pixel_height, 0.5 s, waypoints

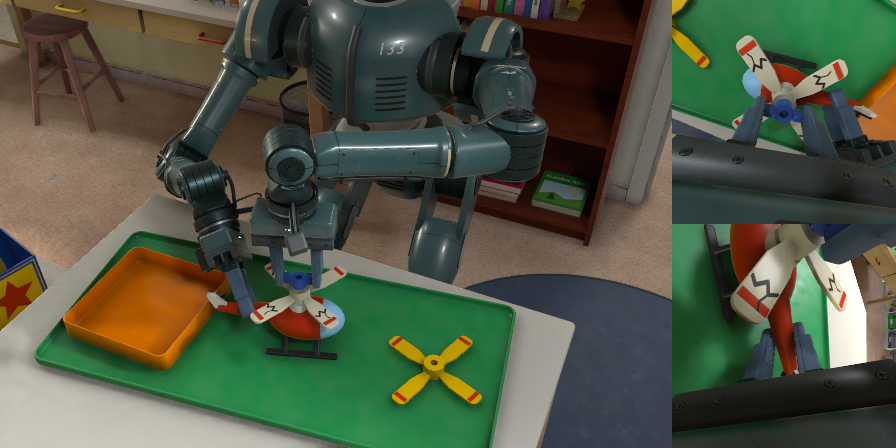R -152 788 761, 35 64 -68, -6 -71 -70, 23. L -73 713 750, 0 100 -1, -99 0 12, 42. Base. Camera 848, -2 64 77, 100 3 0

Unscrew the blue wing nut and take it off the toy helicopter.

R249308059500500500495 L297275134502451501515 B500500500
